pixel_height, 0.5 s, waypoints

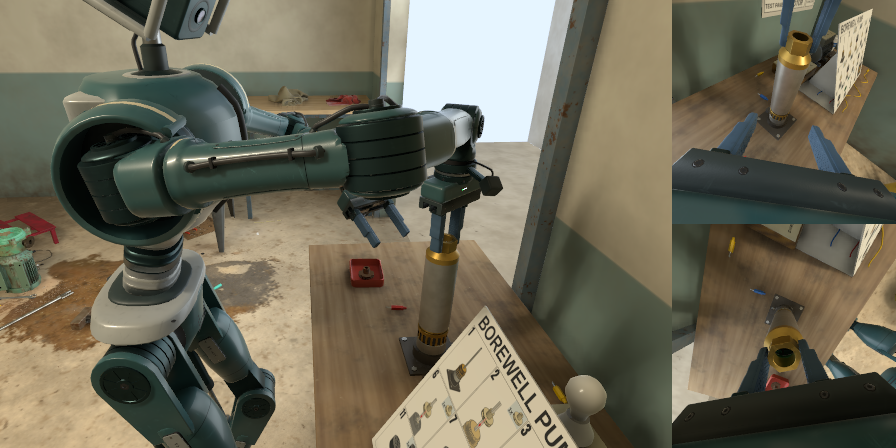R 197 365 688, 0 100 -1, -76 0 -65, 40. L 112 412 801, 49 55 -67, -81 0 -59, 72. Base. Camera 633, 0 44 90, 100 -1 0

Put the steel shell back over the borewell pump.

R444240267500628499461 L388234221 B500500500
